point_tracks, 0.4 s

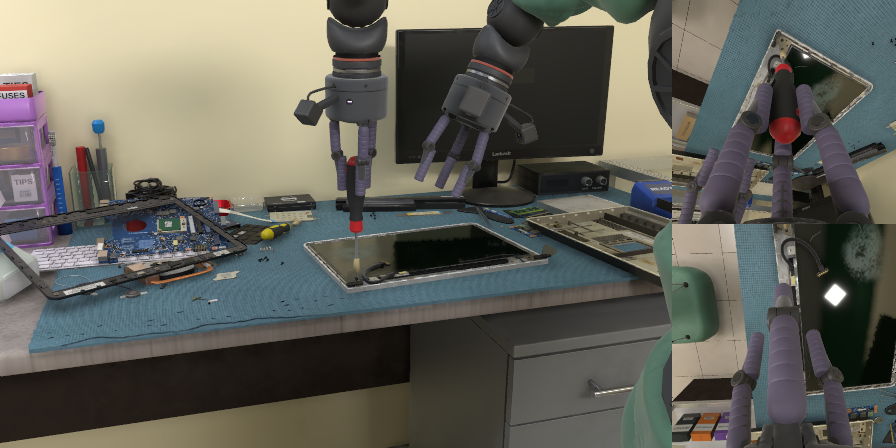R 149 -61 974, -40 90 16, -67 -40 62, 51. L 28 -57 942, 1 94 35, -97 -8 24, 25. Camera 364, -2 -96 -28
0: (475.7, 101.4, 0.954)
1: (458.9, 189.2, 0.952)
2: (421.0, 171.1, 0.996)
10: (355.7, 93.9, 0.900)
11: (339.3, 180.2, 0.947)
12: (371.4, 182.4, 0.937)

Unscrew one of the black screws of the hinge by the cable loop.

0: (475.6, 101.5, 0.955)
1: (459.0, 189.4, 0.952)
2: (420.8, 171.2, 0.996)
10: (355.6, 99.8, 0.899)
11: (350.3, 188.6, 0.934)
12: (359.6, 185.2, 0.949)
